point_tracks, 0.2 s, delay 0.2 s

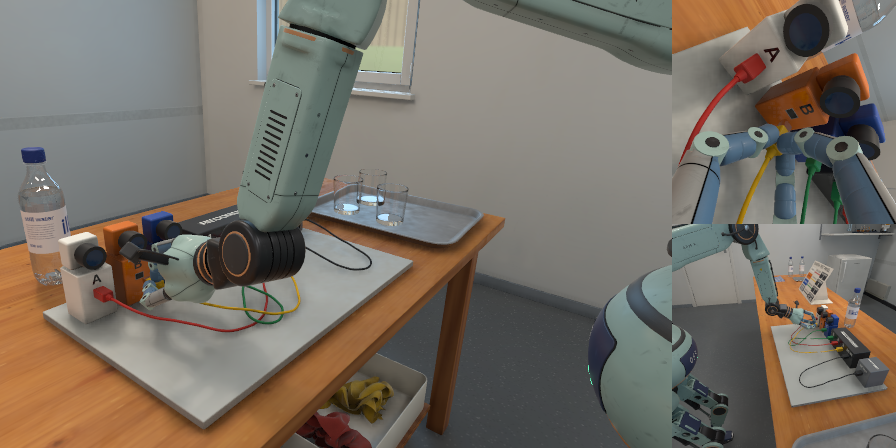R -268 81 664, -74 20 64, 36 -68 63, 4, tips 0 -14 145, 1 1 140, -12 8 145. Base. Camera 389, 5 -94 -34
0: (199.2, 265.9, 0.587)
1: (151.1, 283.5, 0.657)
2: (161.0, 271.3, 0.672)
3: (0.000, -0.014, 0.145)
4: (0.001, 0.001, 0.140)
5: (-0.012, 0.008, 0.145)
base: (0.000, 0.000, 0.000)

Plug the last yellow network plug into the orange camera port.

0: (198.2, 265.6, 0.587)
1: (151.5, 282.0, 0.659)
2: (159.8, 271.9, 0.671)
3: (-0.001, 0.005, 0.133)
4: (0.001, 0.002, 0.141)
5: (0.006, -0.016, 0.127)
